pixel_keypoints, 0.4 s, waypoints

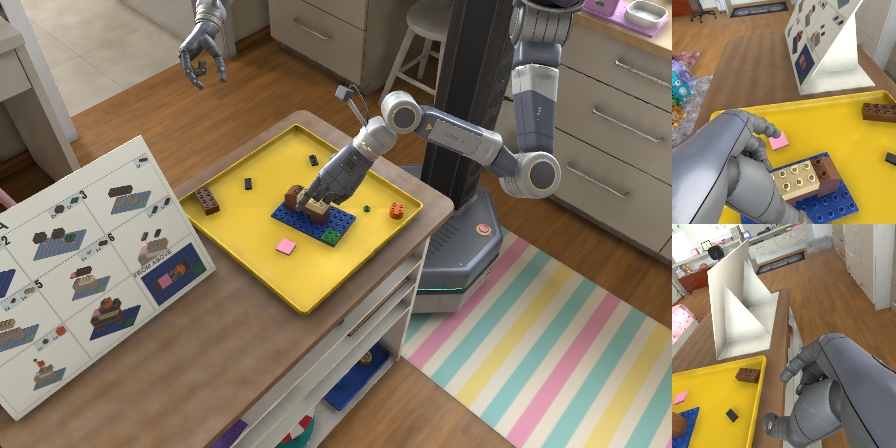R -283 -323 1243, 43 90 0, -84 40 -36, 23, tips 15 20 125, 15 73 125, 7 44 74, -10 41 66, -22 39 59. L -42 -72 1130, -46 35 81, 50 -65 57, 69, tips 15 10 124, 15 -105 124, 6 -43 74, -10 -40 66, -22 -39 60. Base. Camera 916, 3 -64 -77

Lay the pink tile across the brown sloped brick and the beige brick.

R352214500384280501365291499t500500499i500500500m500500500r500500500l500500500 L503406491489427491466463496t500497500i500503501m500499500r500500500l500500500 B500499500
